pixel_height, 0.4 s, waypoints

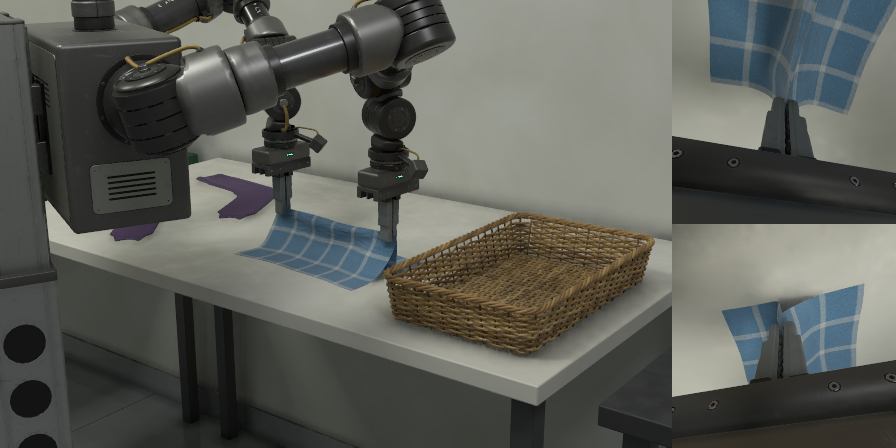R 83 516 1667, 0 100 0, -69 0 -72, 2. L -110 516 1851, 0 100 0, -69 0 -72, 2. Base. Camera 590, 0 29 96, 100 2 0

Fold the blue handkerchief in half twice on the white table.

R415192130500491500502 L302171130500491500502
